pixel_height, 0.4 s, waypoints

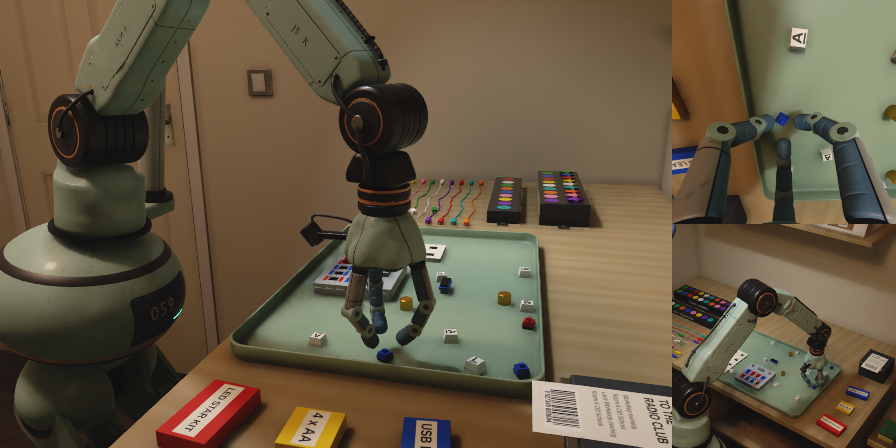R 48 309 623, -1 100 1, 76 0 65, 26, tips 0 -21 146, 18 11 147, -18 11 147. Base. Camera 352, -1 27 96, 100 4 0

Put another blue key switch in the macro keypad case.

R385334039499496499499t500500500i500500500m500500500 B500500500
